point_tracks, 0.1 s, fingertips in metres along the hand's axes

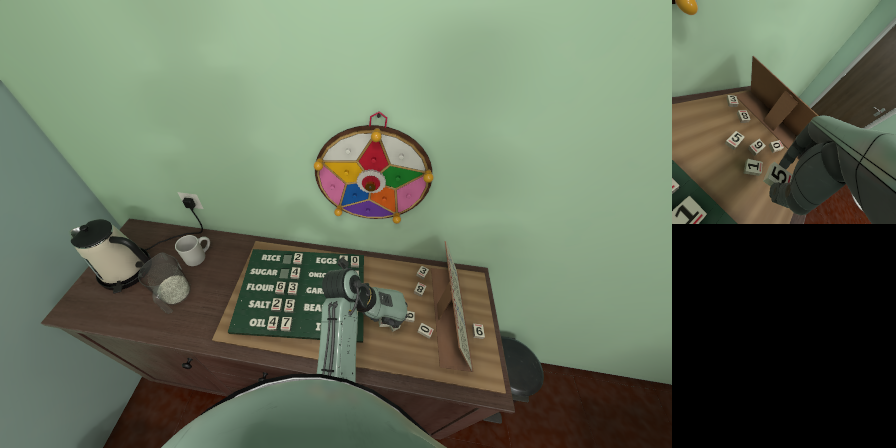R 138 265 864, 2 66 75, 100 -7 4, 13, tips 20 34 149, 20 78 150, 8 54 76, -13 52 67. Base. Head -16 49. Camera 968, 0 -66 -75
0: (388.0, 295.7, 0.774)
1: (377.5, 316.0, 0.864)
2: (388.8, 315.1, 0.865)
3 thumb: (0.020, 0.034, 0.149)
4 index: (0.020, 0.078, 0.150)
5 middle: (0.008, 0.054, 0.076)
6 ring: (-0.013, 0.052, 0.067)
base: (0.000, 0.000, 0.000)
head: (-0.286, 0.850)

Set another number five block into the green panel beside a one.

0: (369.7, 299.9, 0.806)
1: (362.8, 318.7, 0.897)
2: (369.5, 318.7, 0.897)
3 thumb: (0.021, 0.047, 0.145)
4 index: (0.022, 0.065, 0.147)
base: (0.000, 0.000, 0.001)
